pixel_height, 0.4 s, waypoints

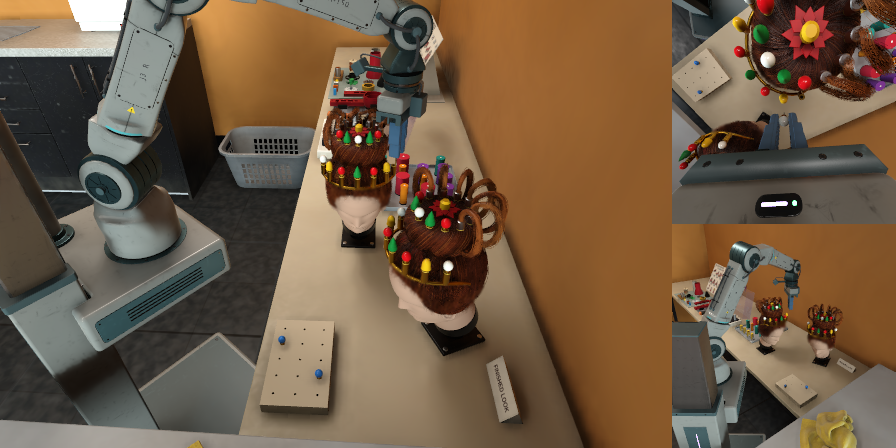R 109 397 751, -1 100 0, 48 1 88, 13. Base. Camera 674, -1 61 79, 100 2 0

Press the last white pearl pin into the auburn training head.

R394143267500499500487 B500500500
